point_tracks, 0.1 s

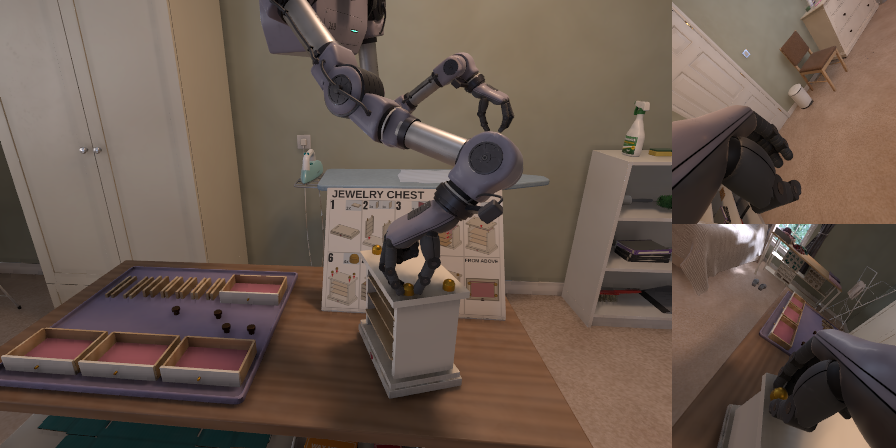R 115 97 597, 2 94 34, -99 -4 17, 11, tips 15 33 124, 22 60 125, 5 58 125, -12 43 55, -28 40 51. L 492 -298 1175, 14 93 35, -82 -9 57, 25, tips 15 -27 124, 22 -67 125, 5 -66 125, -13 -67 122, -32 -68 110. Base. Camera 1329, -2 -94 -35
0: (411.3, 212.6, 0.556)
1: (417.6, 285.3, 0.595)
2: (397.7, 284.0, 0.600)
3: (0.015, 0.033, 0.124)
4: (0.022, 0.060, 0.125)
5: (0.005, 0.058, 0.125)
6: (-0.012, 0.043, 0.055)
7: (-0.028, 0.040, 0.051)
10: (493.3, 86.5, 1.134)
11: (485.7, 127.6, 1.188)
12: (500.9, 126.7, 1.163)
13: (0.015, -0.027, 0.124)
14: (0.022, -0.067, 0.125)
15: (0.005, -0.066, 0.125)
16: (-0.013, -0.067, 0.122)
17: (-0.032, -0.068, 0.110)
base: (0.000, 0.000, 0.000)

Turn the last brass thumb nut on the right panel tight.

0: (411.9, 211.6, 0.555)
1: (414.8, 284.1, 0.595)
2: (401.9, 283.1, 0.598)
3: (0.015, 0.032, 0.124)
4: (0.022, 0.061, 0.125)
5: (0.005, 0.059, 0.125)
6: (-0.012, 0.042, 0.056)
7: (-0.027, 0.040, 0.051)
10: (493.3, 86.6, 1.134)
11: (485.7, 127.6, 1.188)
12: (500.9, 126.7, 1.163)
14: (0.022, -0.067, 0.126)
